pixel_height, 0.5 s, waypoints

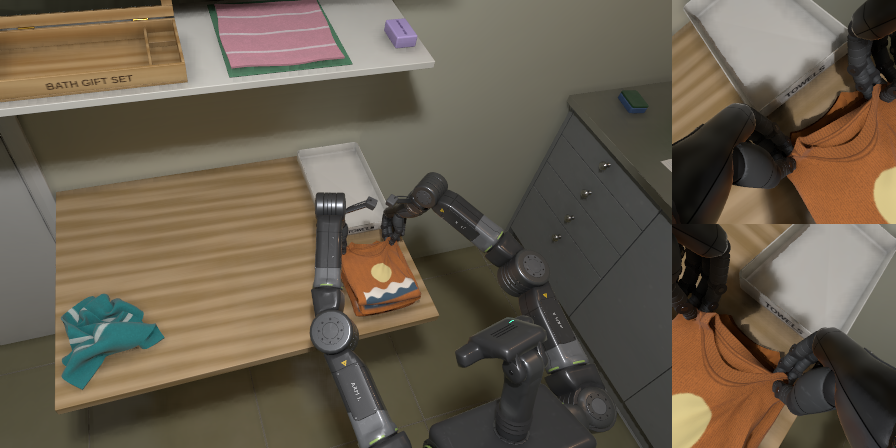R 264 1172 913, -1 91 -42, -45 37 81, 0, tips 16 44 122, 22 59 125, 4 58 124, -12 53 121, -28 56 109. L 127 1173 875, 25 91 -33, 12 -37 -92, 0, tips 16 -43 124, 22 -55 125, 4 -50 125, -13 -47 122, -27 -49 109. Base. Camera 1244, 7 77 63, 100 -9 0

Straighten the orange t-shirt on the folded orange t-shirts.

R390239072504500501508t499491502i500501500m500503501r500507500l500506500 L341247071503500501511t499511500i498495500m500489500r500487500l500487500 B500500500
